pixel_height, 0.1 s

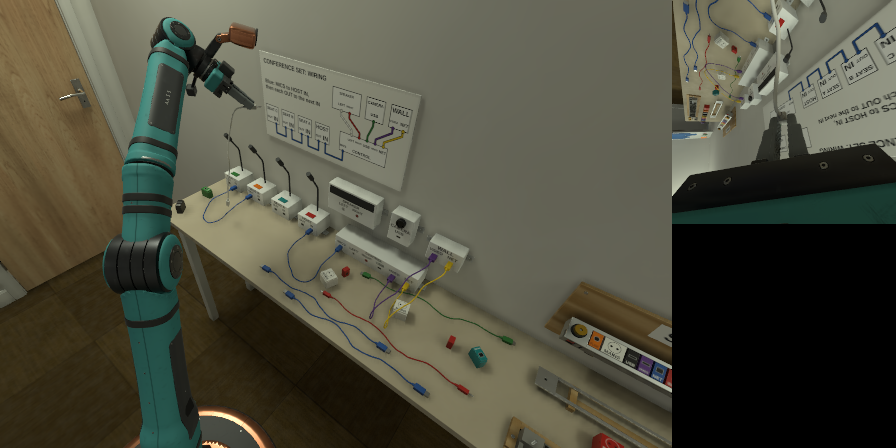R -231 354 925, 73 68 11, -16 0 99, 11. Base. Camera 880, 3 65 76, 100 -5 0

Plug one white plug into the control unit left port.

R238098522500498500489 B500500500
